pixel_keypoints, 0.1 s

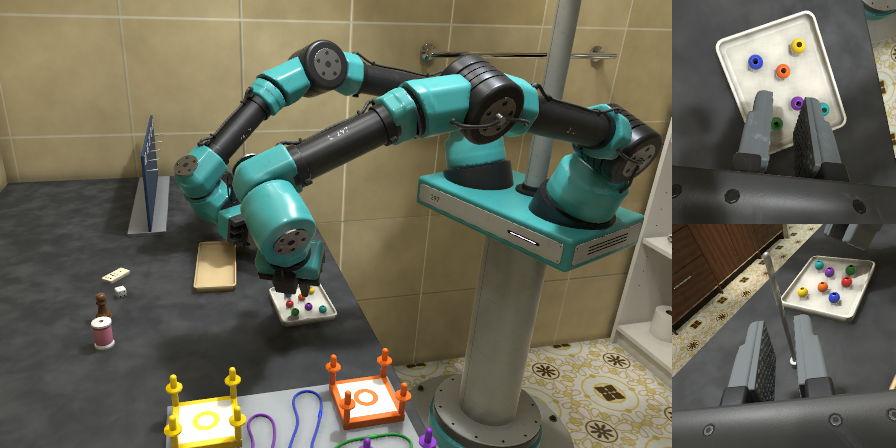R -125 29 1061, 73 44 -52, -66 28 -70, 18. L -64 96 913, 7 53 84, 98 11 -15, 20. Camera 516, 4 -92 -40

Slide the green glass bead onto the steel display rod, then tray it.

R400487492446523490434531494 L450541505472597505449592505
